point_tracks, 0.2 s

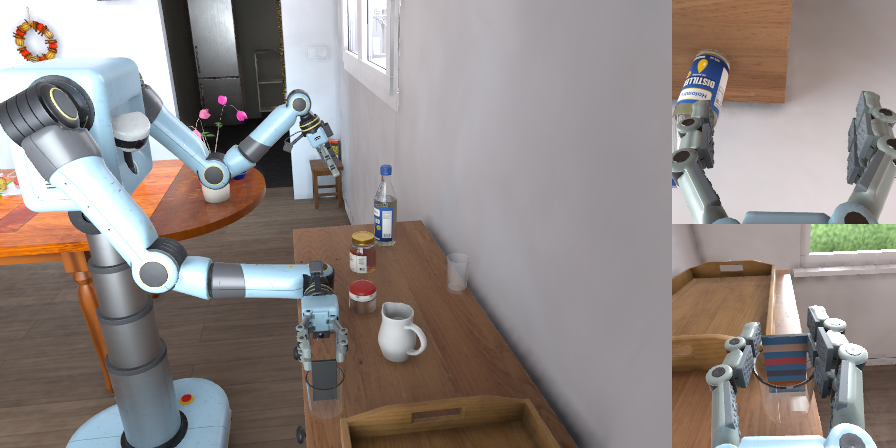R -20 217 803, 8 42 -90, -100 5 -6, 40. L -3 -164 1484, 45 80 40, -11 -39 91, 104. Camera 630, -3 -92 -40
0: (319.3, 311.9, 0.911)
1: (340.9, 353.5, 0.805)
2: (304.6, 356.0, 0.801)
10: (315.7, 134.9, 1.437)
11: (332.0, 163.4, 1.541)
12: (336.4, 175.3, 1.428)

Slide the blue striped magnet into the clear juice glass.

0: (319.4, 315.8, 0.915)
1: (338.5, 357.9, 0.808)
2: (308.0, 360.1, 0.805)
10: (315.8, 134.9, 1.437)
11: (332.1, 163.4, 1.541)
12: (336.4, 175.3, 1.428)
